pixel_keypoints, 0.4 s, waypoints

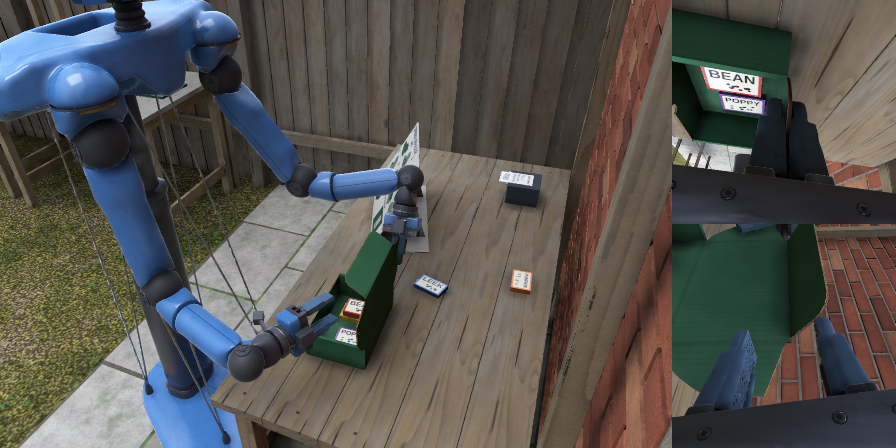R -17 192 1191, 74 -41 54, -15 -88 -46, 50. L 166 97 1448, -15 98 12, 93 18 -32, 7. Base. Camera 1057, -4 -82 -57

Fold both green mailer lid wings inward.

R462682460499663478488621496 L567487500563553501556551499 B500500500
